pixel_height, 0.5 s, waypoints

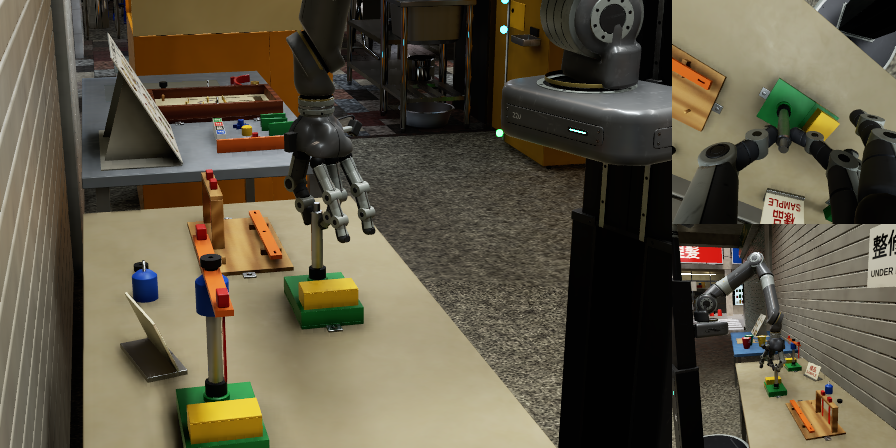R -35 560 1784, 0 100 0, 67 0 -74, 13, tips 0 -19 175, 30 94 176, 0 17 177, -30 98 175. Base. Camera 714, 0 31 95, 100 1 0

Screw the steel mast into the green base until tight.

R316213155500493500506t500496500i500500500m500504500r500500500
